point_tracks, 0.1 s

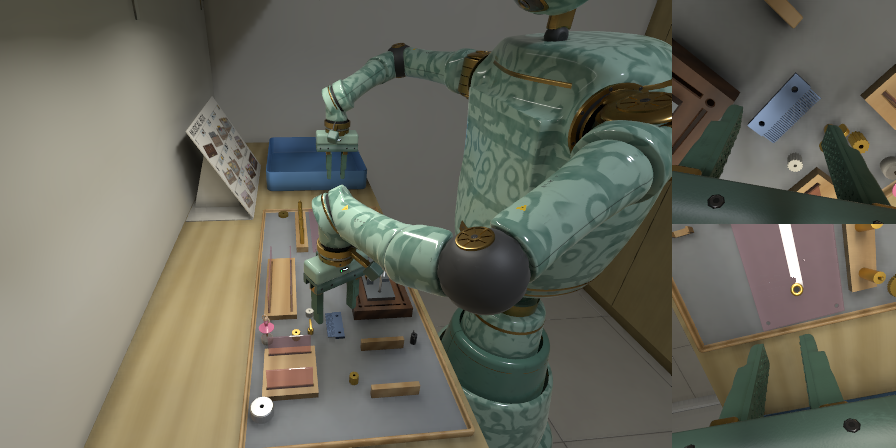R -1 -141 1122, -3 87 49, -99 2 -10, 27. L -1 162 762, -2 87 49, -82 27 -51, 66. Base. Camera 570, 3 -87 -49
0: (336.1, 131.3, 1.064)
1: (343.0, 173.0, 1.125)
2: (326.6, 173.1, 1.120)
10: (335.4, 255.6, 0.703)
11: (315.4, 316.2, 0.740)
12: (352.0, 299.4, 0.783)
base: (0.000, 0.000, 0.000)

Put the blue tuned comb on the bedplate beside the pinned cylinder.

0: (336.1, 131.3, 1.063)
1: (343.0, 172.9, 1.125)
2: (326.6, 173.1, 1.120)
10: (336.7, 254.5, 0.702)
11: (319.8, 322.4, 0.723)
12: (349.7, 292.1, 0.799)
